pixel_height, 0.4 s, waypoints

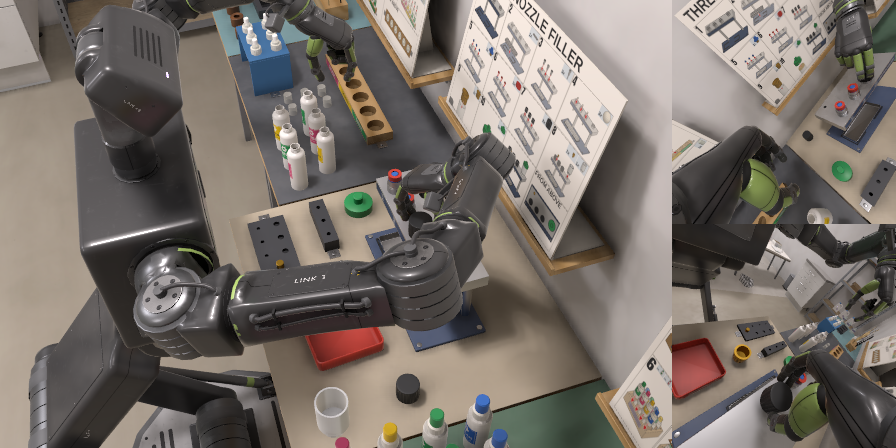R 100 933 853, -1 100 0, -71 0 70, 42, tips 15 17 124, 24 74 126, 6 73 125, -10 43 56, -22 42 51. L -47 834 1147, 0 100 0, -100 0 7, 21, tips 16 -22 124, 15 -72 126, 7 -43 74, -10 -41 66, -21 -39 59. Base. Camera 1151, -4 74 67, 100 5 0

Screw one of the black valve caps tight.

R421219217500412500503t500500500i500503500m500503500r500498507l501498506 L333074316t500500500i500500500m500500500r500500500l500500500 B500500500
